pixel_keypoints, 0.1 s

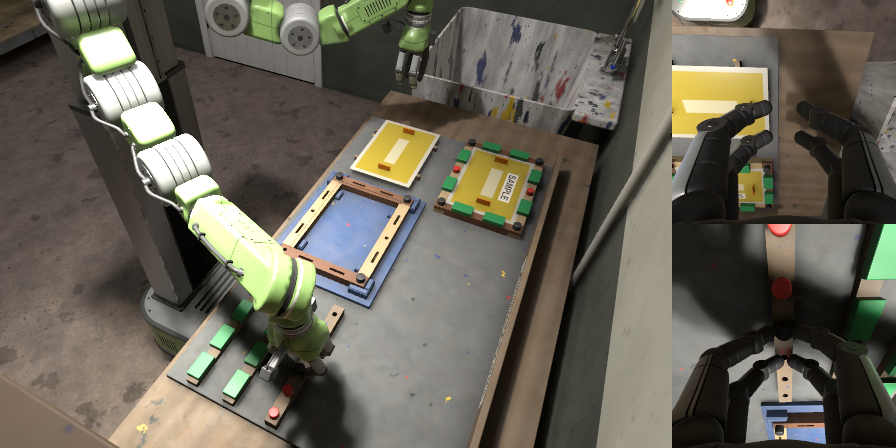R -53 231 836, 6 60 80, -89 -33 31, 17, tips 18 -16 146, 18 17 146, -18 11 147, -18 -8 146. L 198 -386 1284, 0 69 73, 45 -65 62, 24, tips 18 20 146, 18 -20 147, -18 -20 147, -18 20 147. Base. Camera 813, 0 -69 -72

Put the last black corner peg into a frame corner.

R460654500477703501460692499t500501500i500499500m500495500r500503500 L579216500576275502569289498t500500501i500500500m500500500r500500500 B500500500
